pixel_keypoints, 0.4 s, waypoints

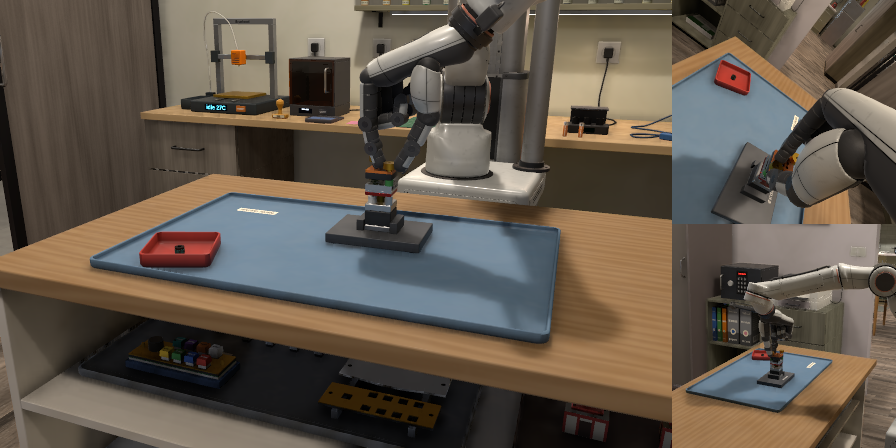R 77 -97 887, -10 93 34, -93 -21 31, 3, tips 23 48 176, 23 81 178, 9 64 89, -15 61 79, -31 59 73. Base. Camera 312, 1 -95 -30

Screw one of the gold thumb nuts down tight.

R563272500562401499544396501t500497500i500503500m500500500r500500500l499500500 B500500500
